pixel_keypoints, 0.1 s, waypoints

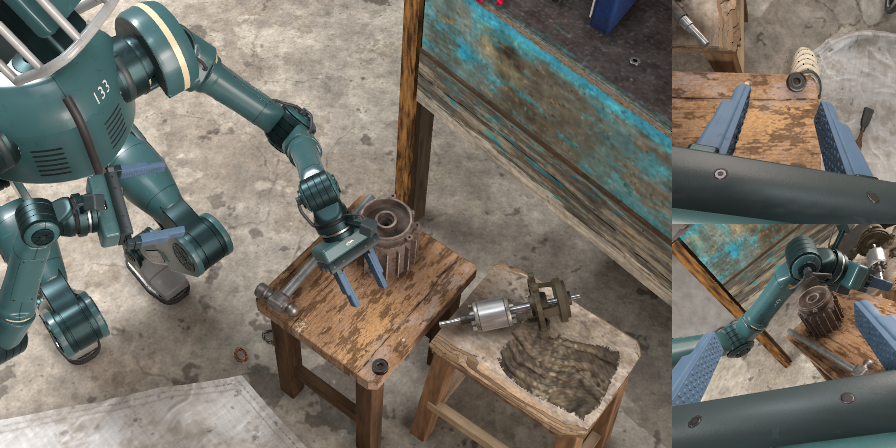R -279 -41 1553, 90 -18 40, 33 89 -32, 110. L 57 121 1709, 41 86 31, -77 51 -37, 54. Camera 1997, -2 -60 -80

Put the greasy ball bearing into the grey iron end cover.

R259481500321411500342514500 L512551501521648507551614507
